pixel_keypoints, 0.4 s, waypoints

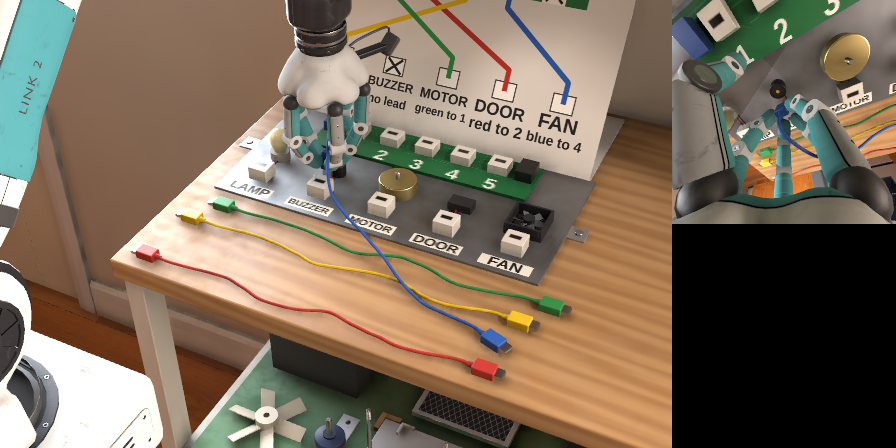R -11 -89 1261, 4 78 62, -33 60 -73, 54, tips 0 -73 147, 15 -5 150, 10 13 147, -10 13 147, -14 -6 150. Base. Camera 1583, -4 -78 -62

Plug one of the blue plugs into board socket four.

R483271493497375492478422495t500500500i496500499m500500500r500500500l504500498 B500500500
